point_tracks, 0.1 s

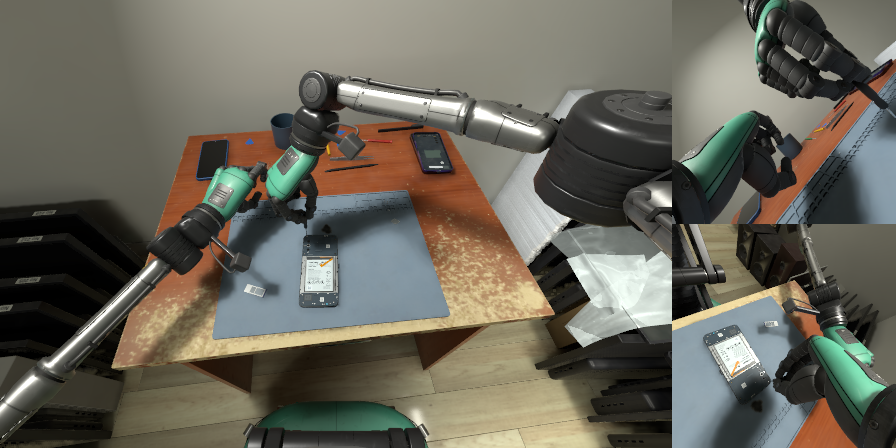R -62 -15 530, 19 59 78, -87 48 -15, 0, tips 16 37 124, 21 50 122, 4 48 119, -9 33 67, -19 34 62. L -159 -82 605, 24 -20 95, -37 89 28, 10, tips 17 -29 107, 18 -65 108, 7 -44 74, -10 -41 65, -21 -40 59. Base. Head 0 44. Camera 1258, 0 -60 -80
0: (281.1, 167.8, 0.435)
1: (307.1, 212.6, 0.531)
2: (297.8, 217.5, 0.528)
3: (0.016, 0.037, 0.124)
4: (0.021, 0.050, 0.122)
5: (0.004, 0.048, 0.119)
6: (-0.009, 0.033, 0.067)
7: (-0.019, 0.034, 0.062)
10: (227.7, 190.3, 0.491)
11: (259.3, 191.6, 0.609)
12: (263.4, 178.6, 0.601)
13: (0.017, -0.029, 0.107)
14: (0.018, -0.065, 0.108)
15: (0.007, -0.044, 0.074)
16: (-0.010, -0.041, 0.065)
17: (-0.021, -0.040, 0.059)
base: (0.000, 0.000, 0.000)
head: (0.003, 0.766)

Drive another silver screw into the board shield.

0: (281.5, 166.3, 0.438)
1: (307.4, 212.9, 0.531)
2: (297.5, 216.8, 0.530)
3: (0.016, 0.044, 0.122)
4: (0.020, 0.047, 0.121)
5: (0.005, 0.046, 0.118)
6: (-0.009, 0.032, 0.068)
7: (-0.019, 0.033, 0.063)
10: (227.8, 190.2, 0.491)
11: (259.4, 191.5, 0.609)
12: (263.5, 178.7, 0.601)
head: (0.004, 0.766)
